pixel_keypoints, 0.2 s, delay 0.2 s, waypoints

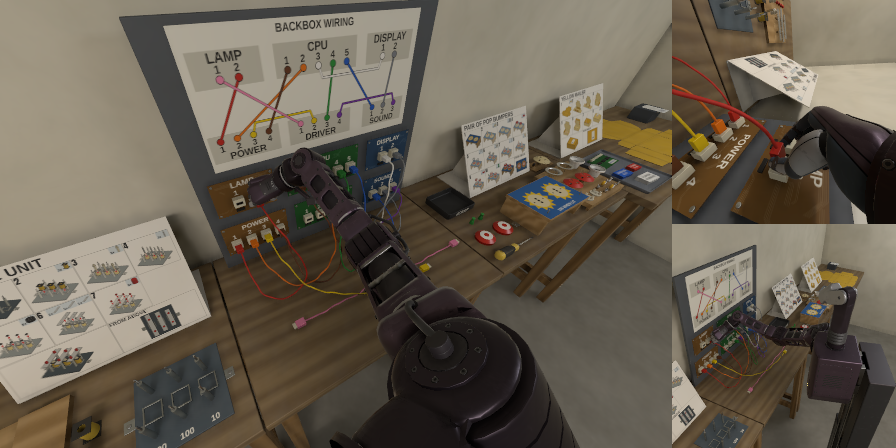R -207 -59 735, -40 16 90, -82 38 -43, 8, tips 13 26 105, 13 53 105, 5 38 52, -8 36 47, -18 35 43. Base. Head -47 43. Camera 1578, 0 -73 -68

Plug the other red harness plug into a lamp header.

R429445502426463499419467504t501515495i502487496m500499501r499500500l501499501 B500500500 E499500
